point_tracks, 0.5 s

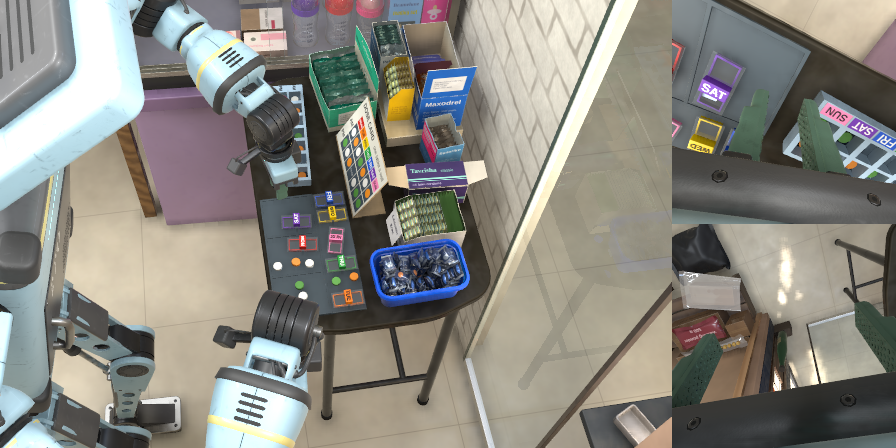R -67 231 1167, -2 52 85, -6 -85 52, 110. L -113 -74 1577, -2 52 85, -38 -79 48, 26. Base. Camera 2066, 2 -52 -85
0: (286.9, 349.6, 1.065)
1: (290.7, 425.4, 1.133)
2: (287.8, 340.3, 1.201)
10: (274.6, 148.8, 1.475)
11: (273.6, 176.4, 1.588)
12: (281.6, 194.5, 1.566)
base: (0.000, 0.000, 0.000)

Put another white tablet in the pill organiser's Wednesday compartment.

0: (286.9, 349.9, 1.065)
1: (290.8, 425.6, 1.133)
2: (287.9, 340.5, 1.201)
10: (273.1, 202.3, 1.417)
11: (273.9, 226.5, 1.531)
12: (278.6, 247.0, 1.508)
